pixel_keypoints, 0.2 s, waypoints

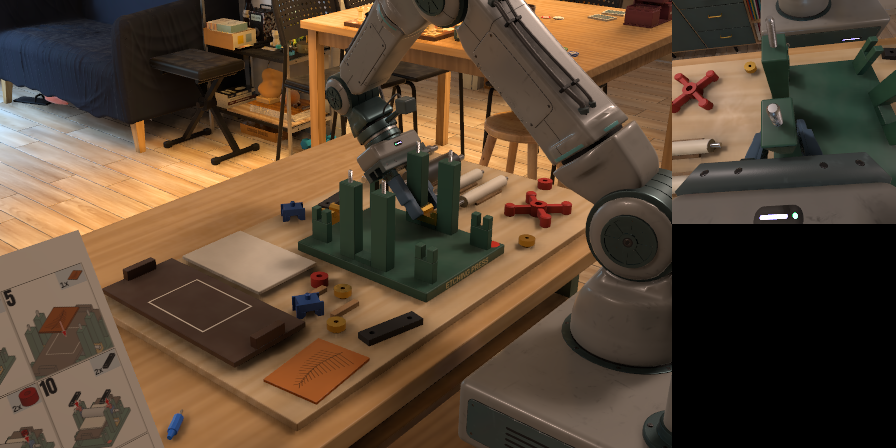R 141 -28 1373, 51 85 -11, -68 32 -66, 36. Base. Camera 615, -2 -91 -42

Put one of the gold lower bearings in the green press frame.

R548379500597464501574482499 B500500500
